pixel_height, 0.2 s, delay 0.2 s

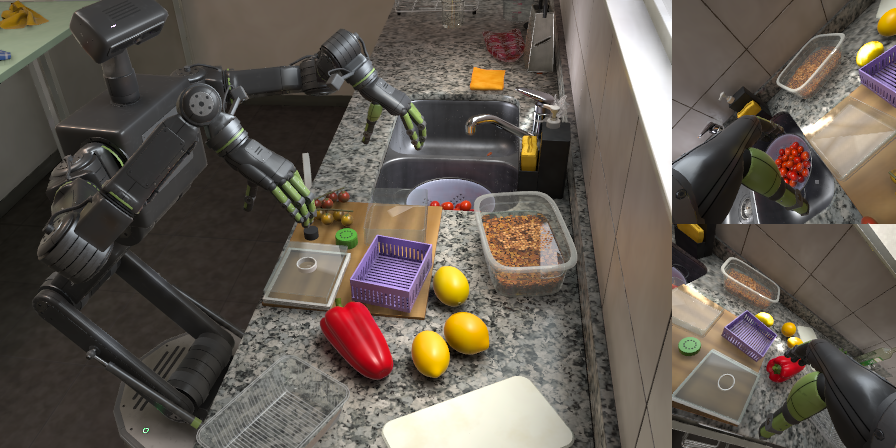R -153 645 969, 0 100 0, 95 0 -33, 96, tips 15 -12 123, 21 106 124, 4 106 125, -13 107 122, -28 104 102. L 61 706 1293, 0 100 0, -95 0 33, 96, tips 15 12 123, 21 -106 124, 4 -106 125, -13 -107 122, -28 -104 102. Base. Camera 859, -5 58 82, 100 8 0

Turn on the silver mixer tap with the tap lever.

R276209215500500500500 L390140155500500500500 B509506491
